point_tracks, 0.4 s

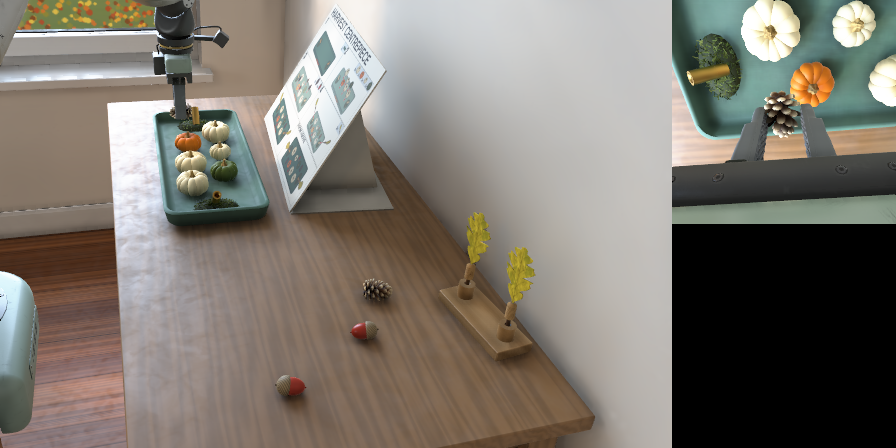R -314 -231 1398, -6 85 52, 26 52 -81, 31. Camera 635, 6 -85 -52
0: (175.5, 49.4, 1.336)
1: (177.9, 103.2, 1.419)
2: (179.9, 112.9, 1.378)

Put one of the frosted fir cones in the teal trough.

0: (172.1, 69.5, 1.377)
1: (174.7, 121.1, 1.458)
2: (176.3, 129.9, 1.421)
